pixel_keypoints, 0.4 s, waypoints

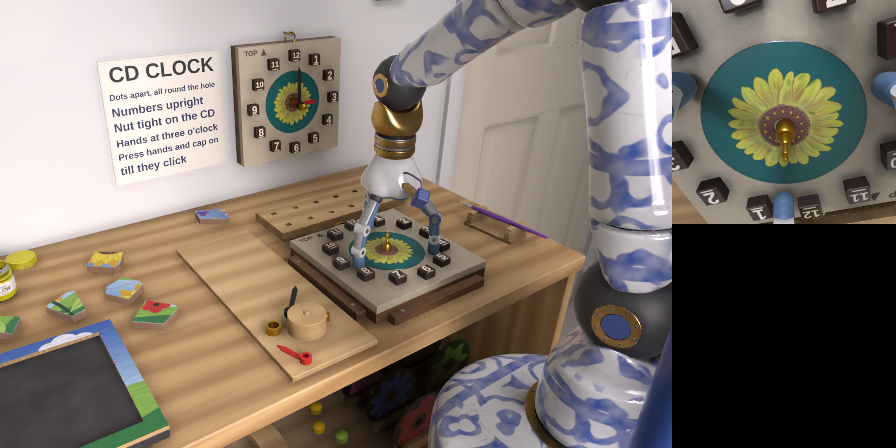R 80 28 916, -3 89 46, -99 -10 13, 127, tips 0 -72 146, 62 36 147, -62 36 146. Base. Camera 489, 3 -89 -46

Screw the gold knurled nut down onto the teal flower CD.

R556408493598523493503507494t500500500i500500500m500500500 B500500500
